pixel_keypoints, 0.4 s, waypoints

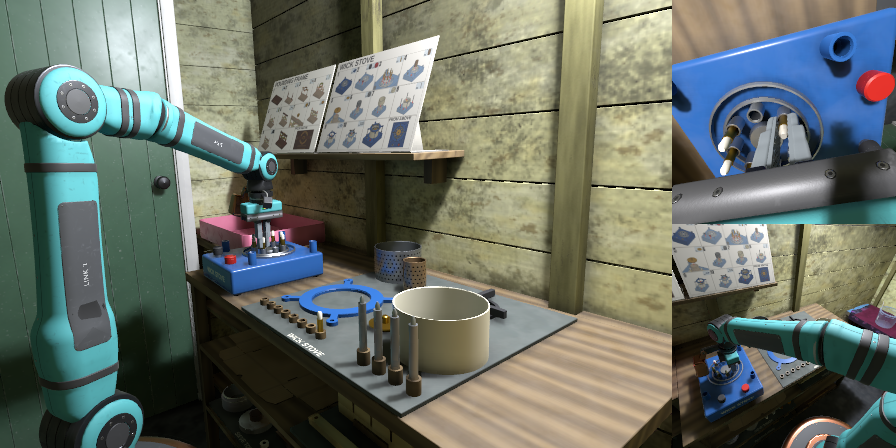R -213 55 1271, 2 98 21, -82 14 -56, 11. Camera 391, -4 -98 -18

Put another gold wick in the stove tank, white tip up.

R425466501434525502421529497
